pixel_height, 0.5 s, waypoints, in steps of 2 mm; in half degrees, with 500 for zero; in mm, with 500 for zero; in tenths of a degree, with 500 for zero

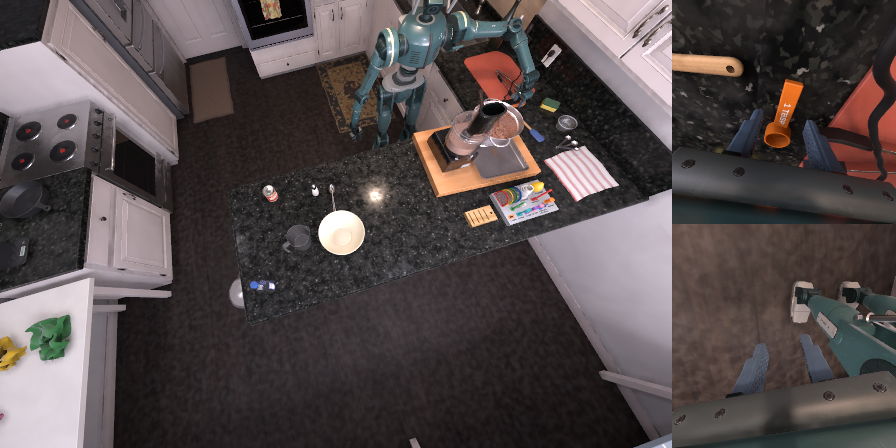R 131 1695 1416, 23 96 15, 85 -28 46, 40. L 1196 1226 1293, 32 94 9, -29 0 96, 50. Base. Camera 2173, -4 94 33, 100 4 0

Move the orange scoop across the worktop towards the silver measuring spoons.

R357138239500500500500 L516103466500500500500 B500500500
